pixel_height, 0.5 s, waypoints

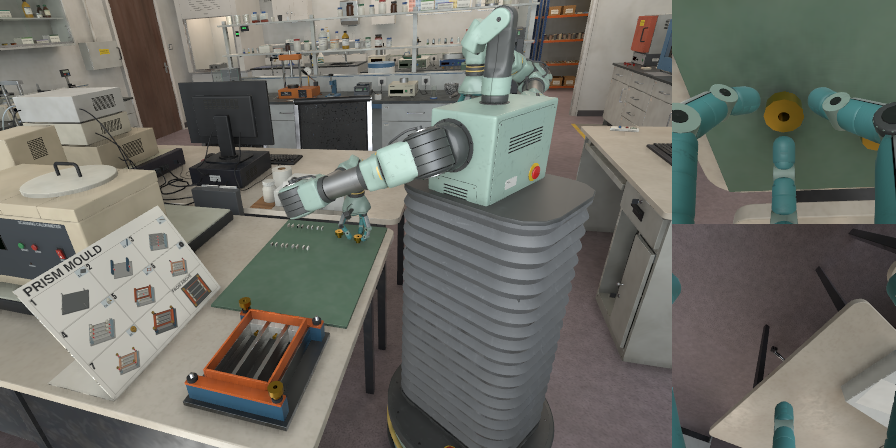R 443 320 1381, 0 100 0, -99 0 12, 142, tips 0 -82 147, 71 41 147, -71 41 147. L 37 651 1223, 1 100 0, -99 1 -15, 39, tips 0 28 146, 24 -14 147, -24 -14 146. Base. Camera 692, -3 44 90, 100 6 0

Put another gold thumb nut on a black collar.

R470120372 L357235035500500500487t500495500i494504499m505503500 B500500500
